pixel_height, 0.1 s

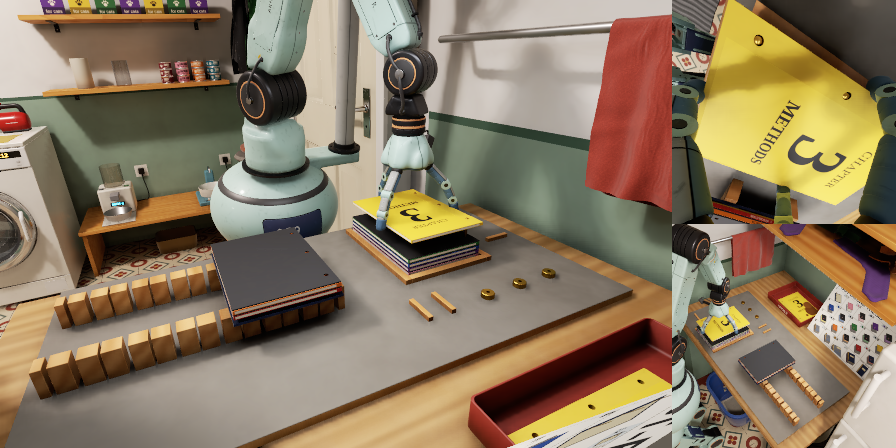R 124 287 716, 0 100 2, 41 2 -91, 142, tips 0 -86 143, 80 45 140, -81 45 140. Base. Camera 363, -2 40 92, 100 4 0

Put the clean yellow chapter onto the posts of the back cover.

R404211071500500500500t500509503i475492509m524492509 B500500500
